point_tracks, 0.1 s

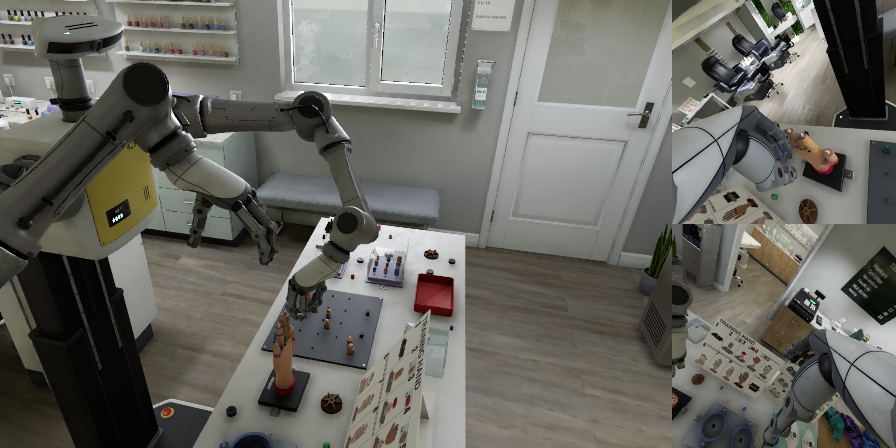R -159 29 715, -1 87 49, 97 13 -20, 104, tips 9 -10 133, 25 112 135, 7 113 135, -11 113 131. L -69 202 1096, -4 88 47, 84 -22 49, 22, tips 15 -32 134, 26 -70 136, 7 -70 135, -11 -43 71. Base. Camera 951, 1 -87 -49
0: (223.1, 169.5, 0.656)
1: (194.6, 236.7, 0.728)
2: (269.4, 247.9, 0.703)
3: (0.009, -0.010, 0.133)
4: (0.025, 0.112, 0.135)
5: (0.007, 0.113, 0.135)
6: (-0.011, 0.113, 0.131)
10: (306.1, 266.0, 1.040)
11: (313.4, 306.3, 1.106)
12: (297.8, 311.9, 1.085)
13: (0.015, -0.032, 0.134)
14: (0.026, -0.070, 0.136)
15: (0.007, -0.070, 0.135)
16: (-0.011, -0.043, 0.071)
base: (0.000, 0.000, 0.000)

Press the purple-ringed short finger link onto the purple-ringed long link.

0: (222.2, 169.5, 0.655)
1: (193.8, 236.8, 0.727)
2: (268.7, 247.9, 0.702)
10: (318.7, 270.5, 1.066)
11: (323.7, 308.4, 1.136)
12: (312.4, 316.8, 1.107)
14: (0.026, -0.069, 0.135)
16: (-0.011, -0.043, 0.072)
